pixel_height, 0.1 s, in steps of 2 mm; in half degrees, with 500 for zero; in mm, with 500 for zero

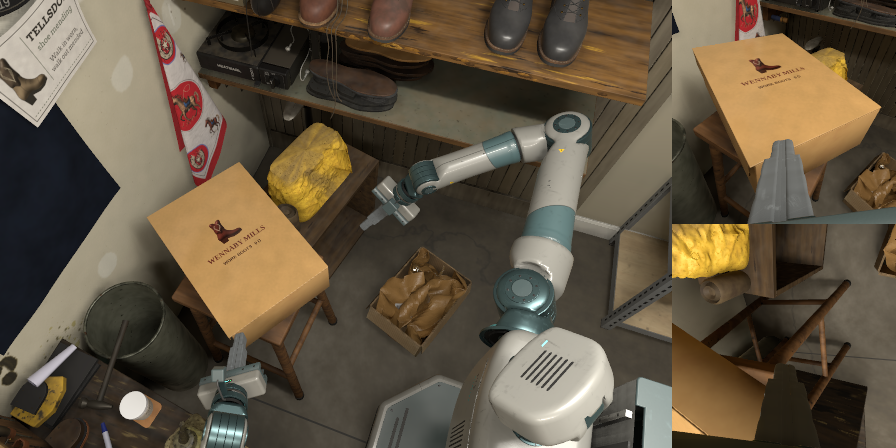R 62 1230 689, -56 83 -6, 67 41 -61, 0. L -240 1093 312, -8 56 83, 96 -18 21, 0. Camera 2000, -2 87 49, 100 2 0

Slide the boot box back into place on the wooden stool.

R349229385496505506501 L228343427501496499500
